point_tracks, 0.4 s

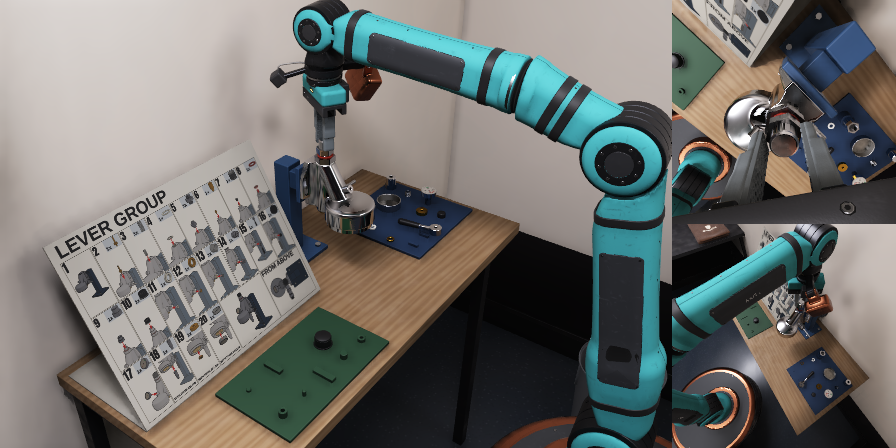R -22 -162 1348, 1 84 55, -37 -51 78, 30. Base. Camera 906, -1 -84 -55
0: (322.8, 80.3, 1.283)
1: (328.3, 144.6, 1.329)
2: (319.2, 133.9, 1.368)
base: (0.000, 0.000, 0.000)

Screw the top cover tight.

0: (323.1, 80.2, 1.283)
1: (336.5, 140.3, 1.344)
2: (311.2, 138.1, 1.352)
